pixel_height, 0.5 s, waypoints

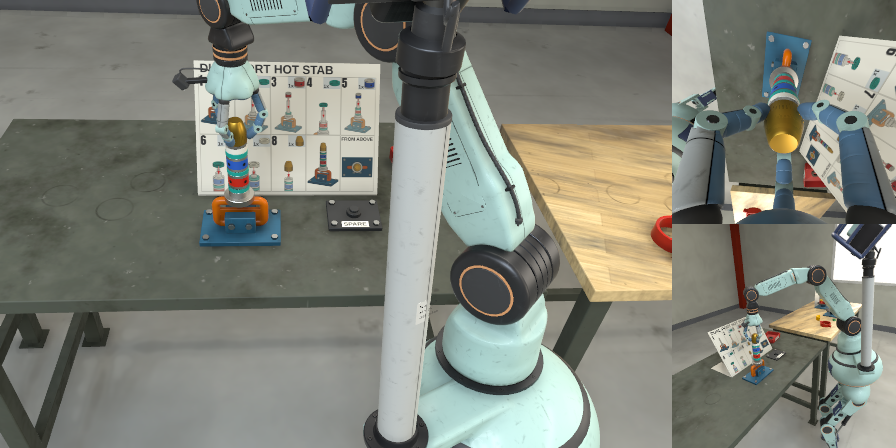R -157 605 965, 0 100 0, 28 0 96, 34, tips 0 -25 145, 22 12 145, -21 13 145. Base. Camera 849, 4 65 76, 100 -6 0

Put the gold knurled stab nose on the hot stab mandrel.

R234132245500621500485t500525488i470481480m528480481 B500500500
